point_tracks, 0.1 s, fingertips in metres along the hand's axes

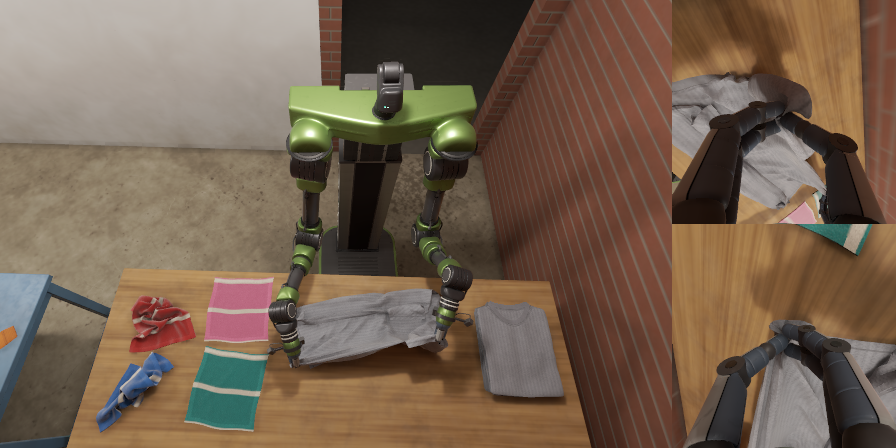R -154 506 1319, 0 73 68, -39 -63 67, 0, tips 0 -4 145, 12 6 148, -12 6 145. L 357 388 1228, 0 79 62, -44 56 -71, 0, tips 0 4 141, 12 -8 144, -12 -8 144. Base. Camera 2293, 0 -46 -89
0: (290.6, 343.2, 1.237)
1: (294.3, 361.7, 1.312)
2: (292.6, 357.0, 1.326)
3 thumb: (0.000, -0.004, 0.145)
4 index: (0.012, 0.006, 0.148)
5 middle: (-0.012, 0.006, 0.145)
10: (445.0, 313.5, 1.154)
11: (437.8, 337.6, 1.221)
12: (439.2, 333.1, 1.235)
13 thumb: (0.000, 0.004, 0.141)
14 index: (0.012, -0.008, 0.144)
15 middle: (-0.012, -0.008, 0.144)
base: (0.000, 0.000, 0.000)

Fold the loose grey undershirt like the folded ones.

0: (292.0, 349.0, 1.246)
1: (295.3, 367.9, 1.318)
2: (293.6, 363.2, 1.332)
3 thumb: (0.000, 0.021, 0.129)
4 index: (0.012, -0.017, 0.135)
5 middle: (-0.012, -0.010, 0.137)
10: (443.5, 320.5, 1.165)
11: (436.5, 344.1, 1.232)
12: (437.9, 339.6, 1.246)
13 thumb: (0.000, -0.011, 0.132)
14 index: (0.012, 0.006, 0.137)
15 middle: (-0.012, 0.006, 0.138)
